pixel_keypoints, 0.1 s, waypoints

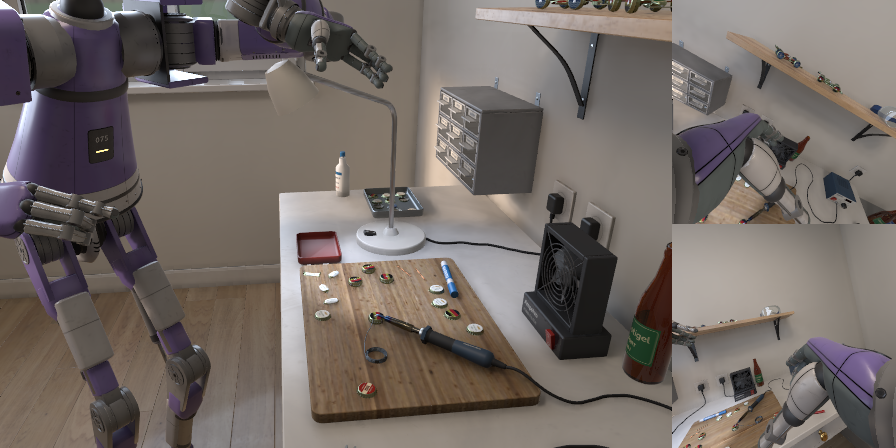R -308 -2 661, 71 27 65, 70 -16 -70, 81, tips 15 -12 123, 17 106 124, 4 62 110, -12 63 114. L 28 -244 823, 38 77 -52, -86 9 -50, 96, tips 15 12 123, 21 -106 124, 4 -106 125, -13 -107 122. Camera 1316, -1 -92 -40

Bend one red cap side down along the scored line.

R147452500241504496269486505t500500500i498500500m502482468r503476456 L488200500
